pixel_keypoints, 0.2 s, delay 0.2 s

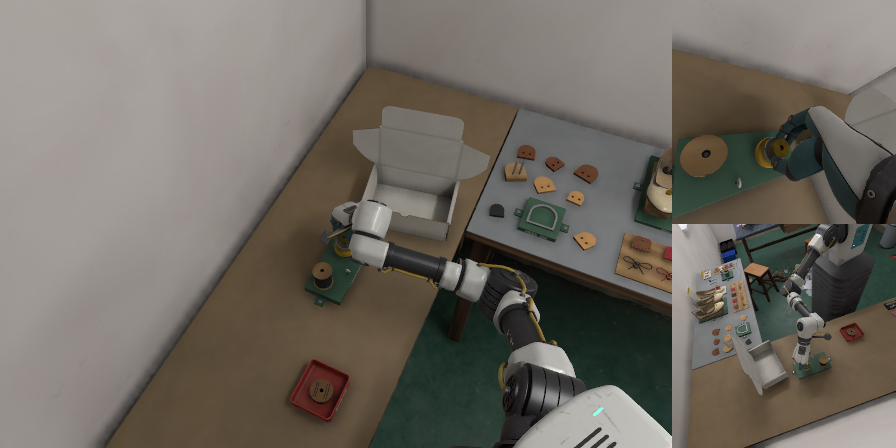R 24 33 1398, 3 58 81, -44 -72 54, 24, tips 16 27 124, 25 67 125, 6 66 125, -10 41 57, -21 40 52. Base. Camera 2051, -4 -58 -82

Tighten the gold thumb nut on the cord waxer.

R506475500506525503511512497t499513496i498491497m500495499r499501499l500501499 B500500500
